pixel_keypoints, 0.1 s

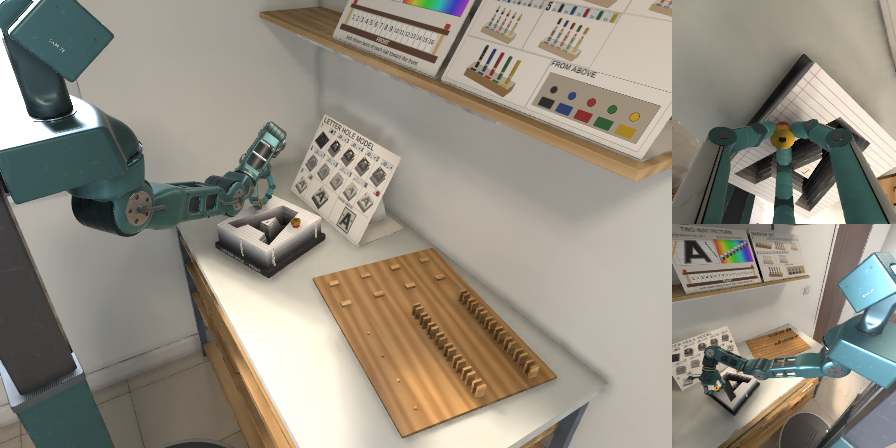R -241 -70 1490, -1 84 55, 87 28 -41, 21, tips 0 -20 152, 15 9 152, -16 9 152. Base. Camera 1713, 1 -83 -55

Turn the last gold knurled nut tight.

R419413500420462500424467500t500524487i470483479m528483481 B500500500
